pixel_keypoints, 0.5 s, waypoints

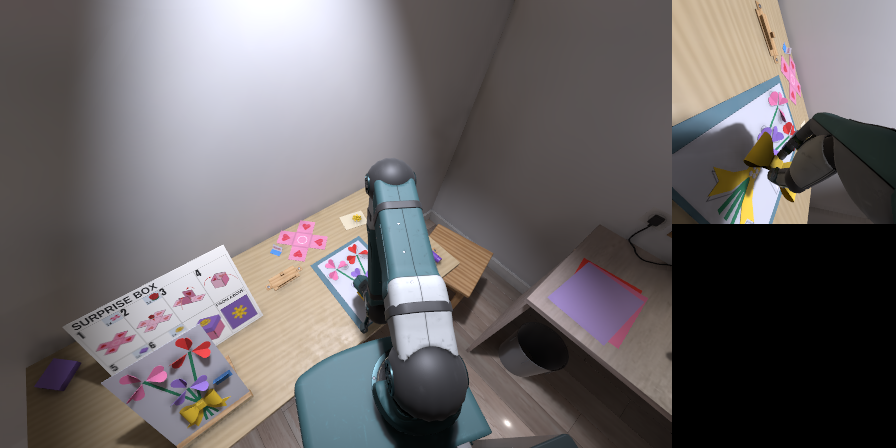R 120 228 973, 39 30 87, -61 -62 49, 7, tips 15 32 124, 16 63 126, 7 44 63. Base. Camera 962, 0 -63 -78

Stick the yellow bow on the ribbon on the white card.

R524590502536598504533592499t501510497i501491498m500500500 B500500500
